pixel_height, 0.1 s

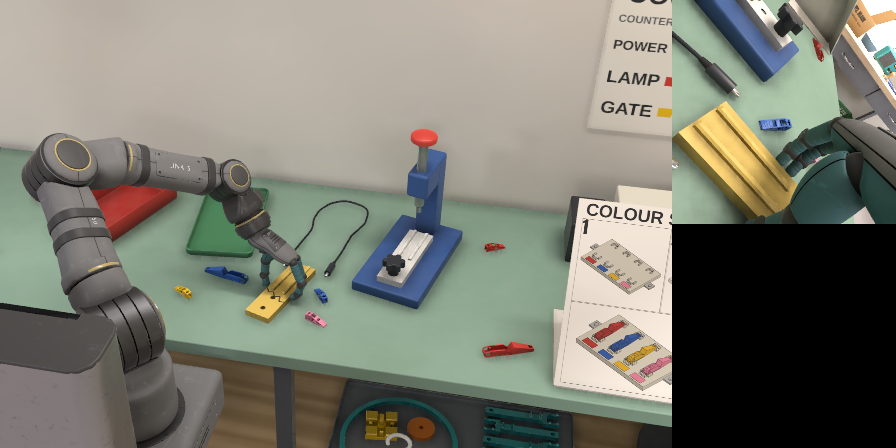R -88 993 1217, -4 100 -8, 87 0 -49, 50, tips 13 6 105, 18 69 105, 3 69 106. Base. Camera 1010, 1 58 82, 100 -1 0

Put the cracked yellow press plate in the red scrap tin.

R281286015500500500493t500503500i500495500m500495500 B500500500
